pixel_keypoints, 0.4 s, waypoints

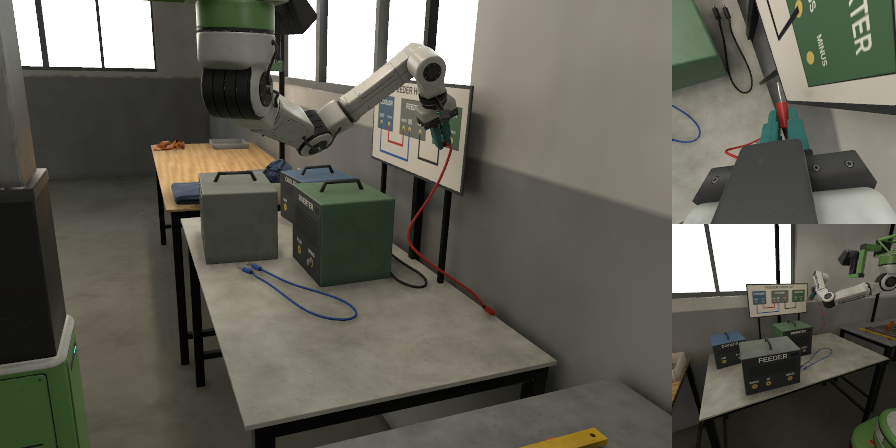R 285 -220 1418, 30 71 64, 90 -44 7, 14. Base. Camera 655, 3 -96 -29

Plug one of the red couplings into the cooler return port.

R597319500601378500609374499 B500514500
